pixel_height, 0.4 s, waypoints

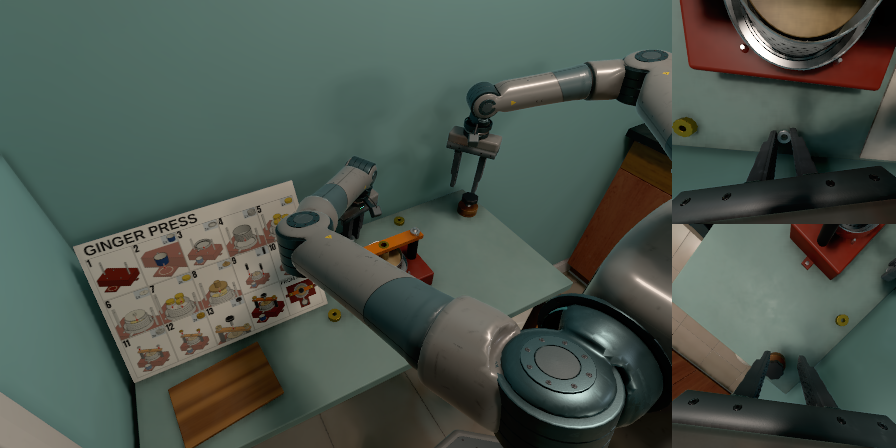R 342 696 898, 0 100 0, -86 0 51, 50. L 11 823 825, -10 99 12, -77 0 -64, 23. Base. Camera 841, -3 68 73, 100 4 0

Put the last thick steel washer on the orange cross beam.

R463184144 L350223097500497500498 B500500500
